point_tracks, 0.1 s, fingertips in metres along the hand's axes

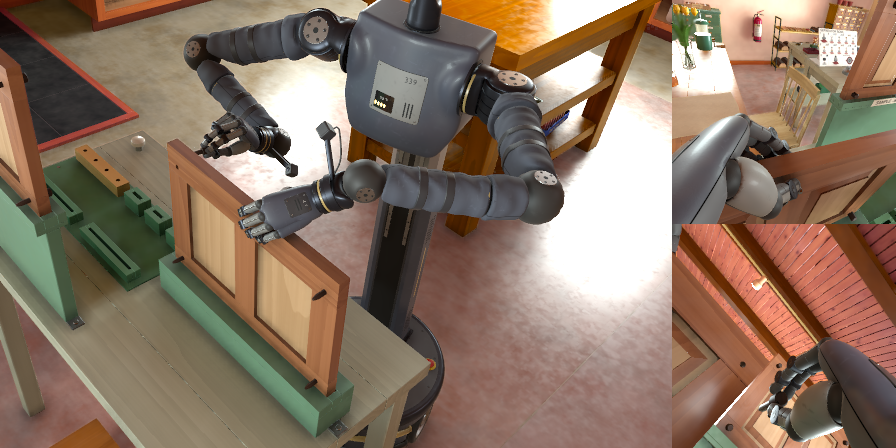R -271 -160 1491, -79 42 -45, 16 -57 -81, 9, tips 16 33 124, 24 56 125, 6 57 126, -10 43 56, -22 42 51. L -145 -21 1258, -56 16 81, 75 -32 58, 18, tips 17 -34 123, 22 -68 126, 4 -67 126, -14 -66 122, -28 -64 109. Base. Camera 1194, 10 -76 -65
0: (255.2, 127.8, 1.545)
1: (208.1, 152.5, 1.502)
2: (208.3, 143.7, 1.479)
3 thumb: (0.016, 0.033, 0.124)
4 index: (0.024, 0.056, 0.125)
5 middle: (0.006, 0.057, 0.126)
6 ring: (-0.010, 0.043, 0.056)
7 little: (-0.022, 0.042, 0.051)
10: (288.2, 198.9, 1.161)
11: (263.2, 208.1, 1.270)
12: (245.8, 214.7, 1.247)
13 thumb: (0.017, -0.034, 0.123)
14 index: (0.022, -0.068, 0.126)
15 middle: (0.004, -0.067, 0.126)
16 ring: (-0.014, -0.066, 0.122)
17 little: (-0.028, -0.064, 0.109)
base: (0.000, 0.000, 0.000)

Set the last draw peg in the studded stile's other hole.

0: (263.1, 128.1, 1.522)
1: (216.8, 151.1, 1.467)
2: (217.7, 144.7, 1.452)
3 thumb: (0.017, 0.045, 0.121)
4 index: (0.023, 0.051, 0.124)
5 middle: (0.006, 0.050, 0.122)
6 ring: (-0.010, 0.042, 0.056)
10: (287.3, 199.7, 1.162)
11: (259.4, 210.0, 1.267)
12: (248.7, 214.1, 1.253)
13 thumb: (0.017, -0.066, 0.107)
14 index: (0.021, -0.047, 0.120)
15 middle: (0.004, -0.058, 0.123)
16 ring: (-0.013, -0.064, 0.122)
17 little: (-0.027, -0.062, 0.109)
